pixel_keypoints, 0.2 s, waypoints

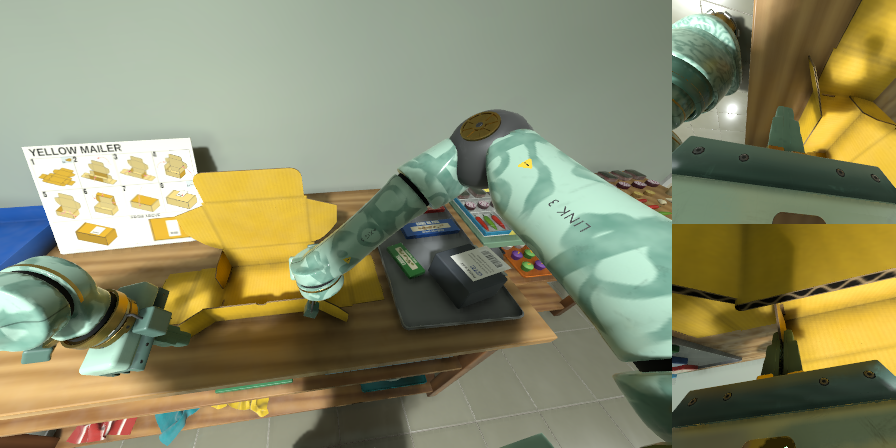R -51 96 576, -10 9 99, -99 9 -11, 2. L -274 202 394, 19 59 79, -15 -77 62, 0. Base. Head -13 42. Camera 515, 0 -74 -68

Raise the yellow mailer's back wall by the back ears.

R480565513483556509477558511 L280644503346661501343679501 B500500500
